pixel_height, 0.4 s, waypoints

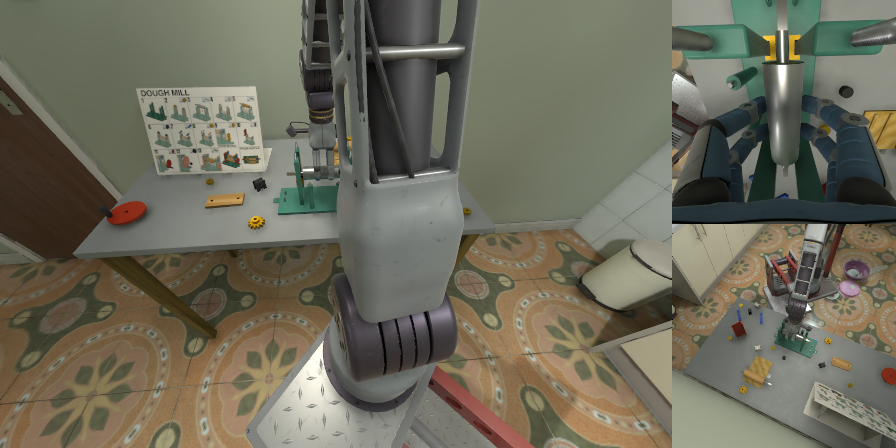R -36 375 564, 0 100 0, -8 0 100, 31, tips 18 -23 146, 18 24 146, -18 24 146, -18 -23 146. Base. Head -51 47. Camera 480, 0 73 68, 100 0 0

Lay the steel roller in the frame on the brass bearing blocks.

R323174093500501500485t500533483i500455474m500453472r500547472 B500500500 E501500
